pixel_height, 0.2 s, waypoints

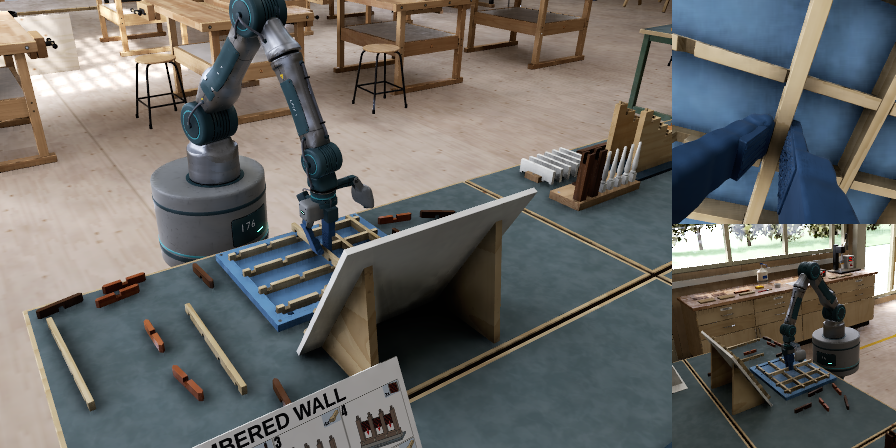R -29 783 1324, 2 100 1, 85 -3 53, 11. Base. Camera 825, 0 47 88, 100 0 0

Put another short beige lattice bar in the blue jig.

R324250037500500500489 B500500500
